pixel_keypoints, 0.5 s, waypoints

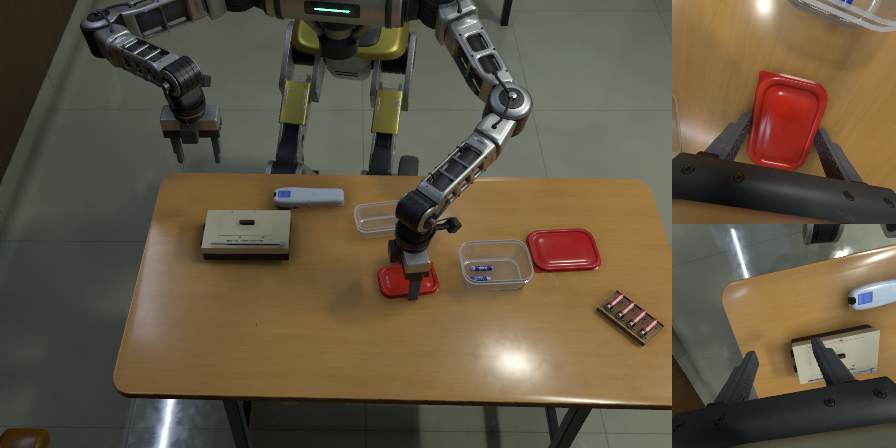R -284 -141 1517, 1 64 77, 100 -1 -1, 66. L 148 109 1491, 1 63 78, 14 77 -63, 78. Base. Camera 1755, -1 -64 -77

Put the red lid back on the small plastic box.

R354332500343398500384397500 L573512488574593491565541487 B500500500
